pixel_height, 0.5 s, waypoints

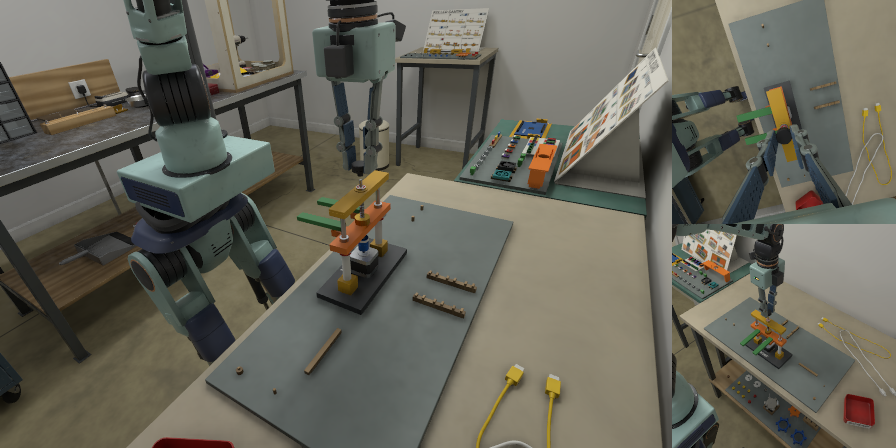R 20 226 548, 1 100 0, 84 0 -54, 24. Base. Camera 475, -4 53 84, 100 7 0

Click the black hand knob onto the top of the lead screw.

R359162238500500500476 B500500500
